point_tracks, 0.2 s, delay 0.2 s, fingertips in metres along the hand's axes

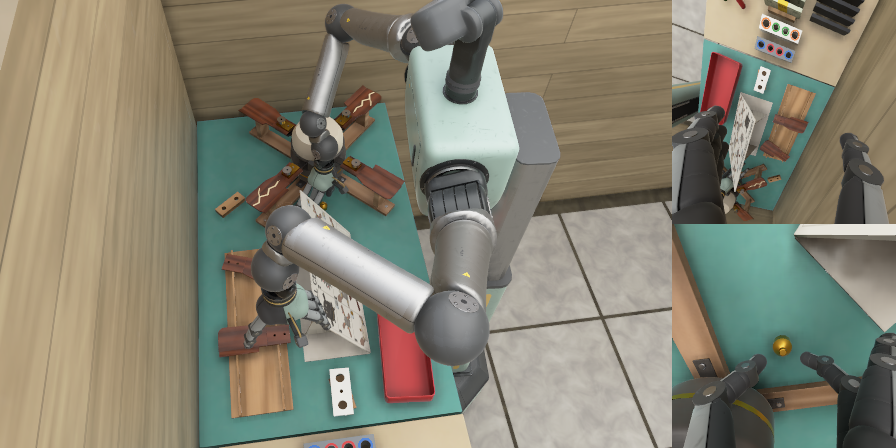R -41 -81 1875, -4 57 82, -64 62 -46, 38, tips 0 -30 145, 23 100 131, 0 27 146, -23 102 129. L -96 200 1150, 1 56 83, -93 32 -21, 126, tips 0 76 145, 23 -74 147, 0 -74 147, -23 -74 147. Base. Camera 1565, 0 -56 -83
0: (322.7, 172.4, 1.776)
1: (327.8, 191.6, 1.888)
2: (315.8, 202.7, 1.861)
3 thumb: (0.000, -0.030, 0.145)
4 index: (0.023, 0.100, 0.131)
5 middle: (0.000, 0.027, 0.146)
6 ring: (-0.023, 0.102, 0.129)
10: (280.0, 298.7, 1.050)
11: (248.8, 340.6, 1.134)
12: (320.6, 313.7, 1.165)
13 thumb: (0.000, 0.076, 0.145)
14 index: (0.023, -0.074, 0.147)
15 middle: (0.000, -0.074, 0.147)
16 ring: (-0.023, -0.074, 0.147)
base: (0.000, 0.000, 0.000)

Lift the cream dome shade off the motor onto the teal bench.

0: (322.1, 154.5, 1.710)
1: (327.4, 175.5, 1.821)
2: (315.2, 186.6, 1.795)
3 thumb: (0.000, -0.028, 0.145)
4 index: (0.023, 0.103, 0.128)
6 ring: (-0.023, 0.102, 0.130)
10: (280.2, 298.7, 1.050)
11: (248.9, 340.7, 1.134)
12: (320.7, 313.7, 1.165)
